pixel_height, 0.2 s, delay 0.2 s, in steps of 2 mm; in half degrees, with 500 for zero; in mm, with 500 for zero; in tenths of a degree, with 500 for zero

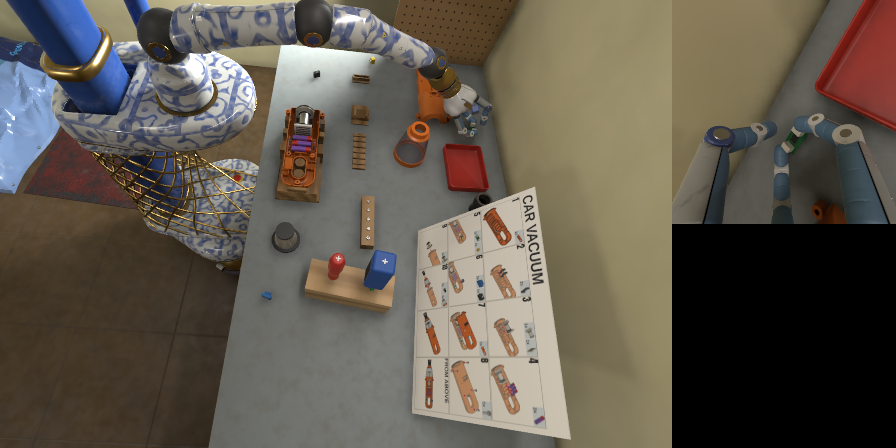R 482 758 714, 74 65 -17, -66 75 4, 27, tips 0 -18 144, 22 9 146, -22 9 146. Base. Camera 1582, 8 90 44, 100 -8 0

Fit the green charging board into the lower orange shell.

R463115438501496501485t500500500i490498497m511498496 B500500500
